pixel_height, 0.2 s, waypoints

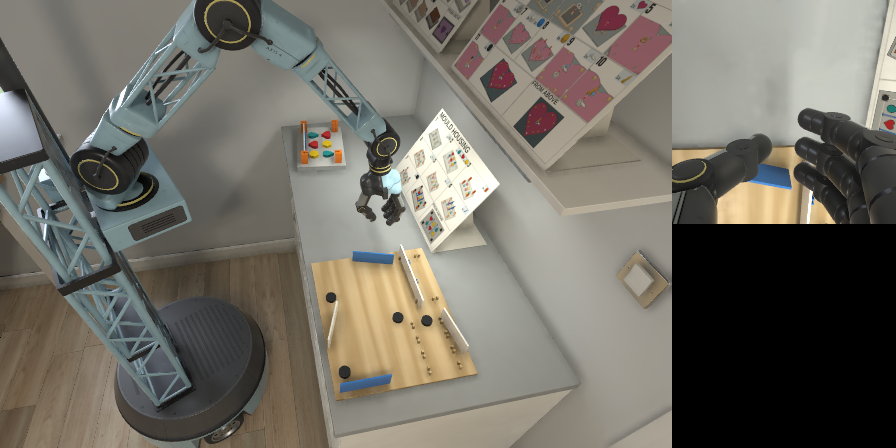R 144 845 872, 9 100 2, 98 -9 16, 21, tips 0 -24 176, 30 22 178, 0 21 178, -30 22 178. Camera 966, 1 71 70, 100 -1 0

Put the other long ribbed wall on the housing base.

R391228117499499500499t500500500i500500500m500499500r500500500
